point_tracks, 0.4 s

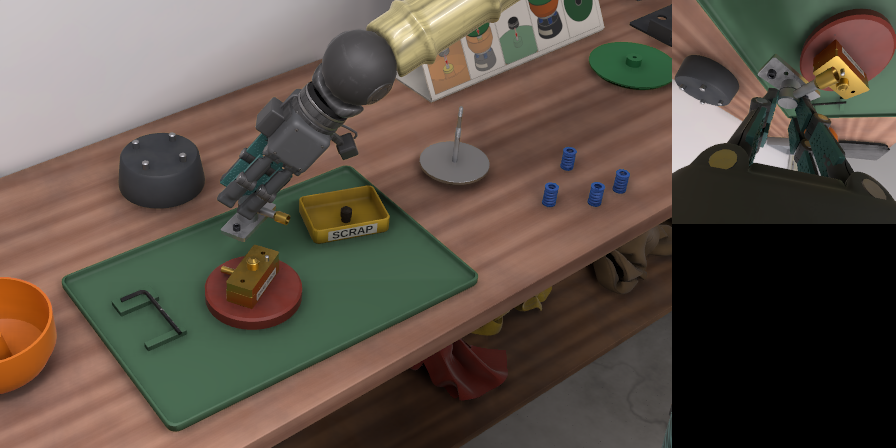R -117 -42 1363, -63 60 50, -1 63 -78, 25. Camera 957, 3 -77 -63
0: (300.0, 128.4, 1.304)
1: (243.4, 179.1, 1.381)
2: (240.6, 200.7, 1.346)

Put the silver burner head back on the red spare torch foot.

0: (306.8, 150.1, 1.253)
1: (245.4, 206.5, 1.321)
2: (246.1, 226.4, 1.291)
